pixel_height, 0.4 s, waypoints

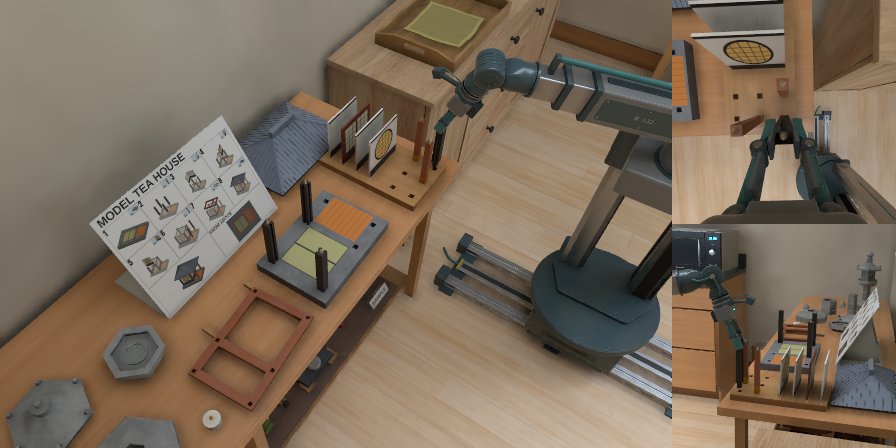R 280 992 1136, -32 92 22, 57 0 82, 19. Base. Camera 1182, 0 78 63, 100 0 0

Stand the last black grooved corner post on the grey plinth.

R453130222500500500481
